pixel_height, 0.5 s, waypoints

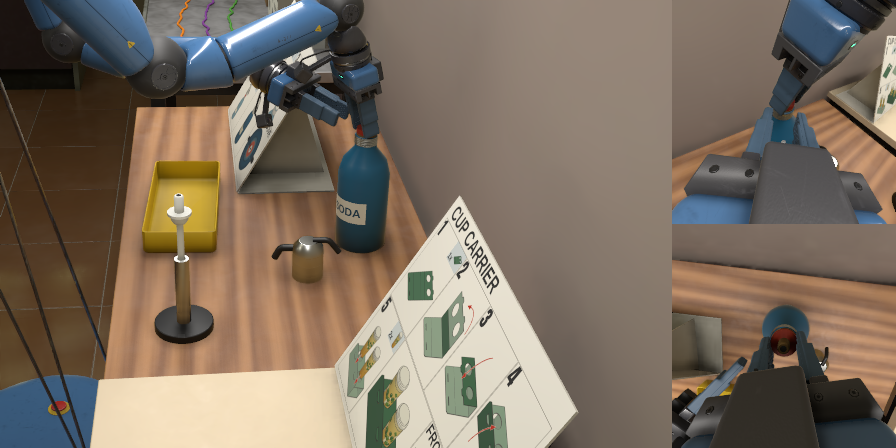R 79 654 1551, 23 97 11, 42 0 -91, 33. L 29 648 1586, 83 26 -50, -52 0 -86, 30. Base. Camera 894, 2 48 88, 100 -4 0

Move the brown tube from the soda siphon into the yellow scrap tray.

R365113260500500500495 L336112246 B500500500
